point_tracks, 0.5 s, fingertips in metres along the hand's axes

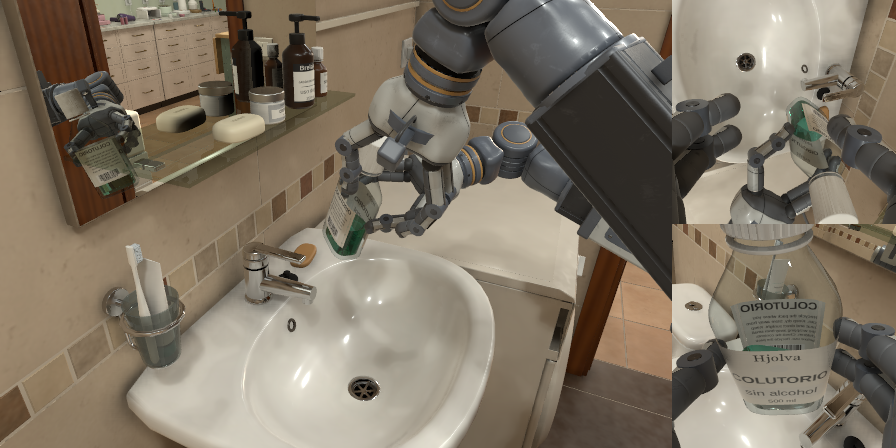R 36 -29 684, -93 33 -18, -37 -69 62, 64, tips 0 -44 145, 12 38 147, -12 37 147. L 48 -25 526, -25 63 74, -83 -53 18, 57, tips 0 37 145, 12 -36 147, -12 -36 147. Camera 1420, 0 -88 -48
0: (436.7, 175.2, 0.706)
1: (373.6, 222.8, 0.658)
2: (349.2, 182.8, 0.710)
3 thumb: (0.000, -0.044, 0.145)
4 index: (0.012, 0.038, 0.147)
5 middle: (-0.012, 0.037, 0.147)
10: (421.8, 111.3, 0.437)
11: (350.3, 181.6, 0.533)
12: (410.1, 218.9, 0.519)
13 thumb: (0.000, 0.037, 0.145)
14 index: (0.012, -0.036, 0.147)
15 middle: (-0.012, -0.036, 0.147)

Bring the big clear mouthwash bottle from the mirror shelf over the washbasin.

0: (438.7, 214.0, 0.780)
1: (388.6, 263.3, 0.728)
2: (363.8, 229.3, 0.760)
3 thumb: (0.000, -0.019, 0.141)
4 index: (0.012, 0.019, 0.143)
5 middle: (-0.012, 0.018, 0.143)
10: (445.7, 103.2, 0.521)
11: (382.8, 163.1, 0.621)
12: (431.0, 199.4, 0.599)
13 thumb: (0.000, 0.038, 0.145)
14 index: (0.012, -0.037, 0.146)
15 middle: (-0.012, -0.037, 0.146)
